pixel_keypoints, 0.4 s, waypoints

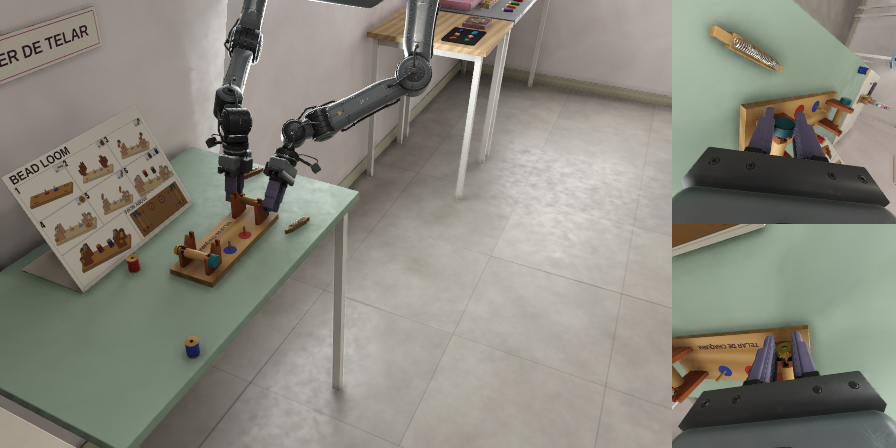R -280 -78 1679, -9 91 41, 39 -34 85, 23. L -175 -50 1642, -29 95 -13, -27 -21 -94, 29. Base. Camera 952, 1 -82 -57

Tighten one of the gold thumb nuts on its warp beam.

R394399489393464499403449502 L452416518432463499438479503 B500500500
